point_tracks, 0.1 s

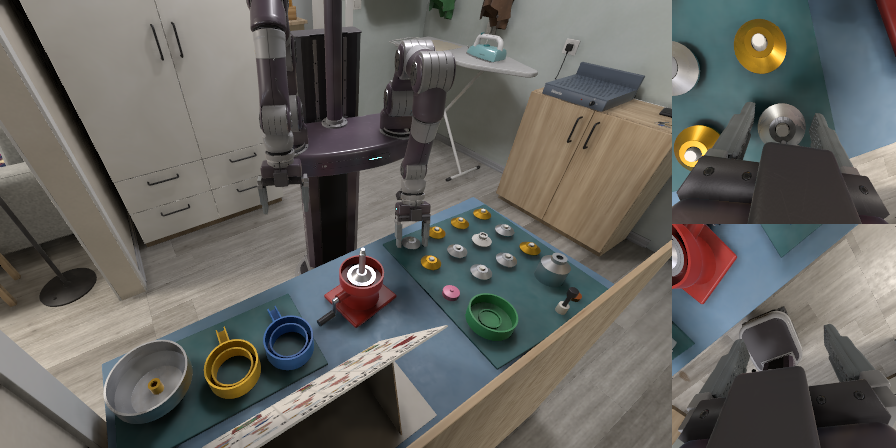R -131 -45 882, 2 85 52, -100 6 -6, 94. L 232 56 1035, 3 96 26, -100 4 -4, 70. Base. Camera 740, -1 -77 -64
0: (279.9, 162.4, 0.819)
1: (306.8, 204.5, 0.885)
2: (262.9, 207.2, 0.879)
10: (411.7, 202.9, 1.003)
11: (396.2, 241.9, 1.034)
12: (425.2, 240.6, 1.037)
base: (0.000, 0.000, 0.000)

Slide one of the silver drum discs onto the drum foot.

0: (280.0, 162.4, 0.819)
1: (306.9, 204.5, 0.885)
2: (263.0, 207.2, 0.879)
10: (411.7, 202.9, 1.003)
11: (396.2, 242.0, 1.033)
12: (425.1, 240.5, 1.037)
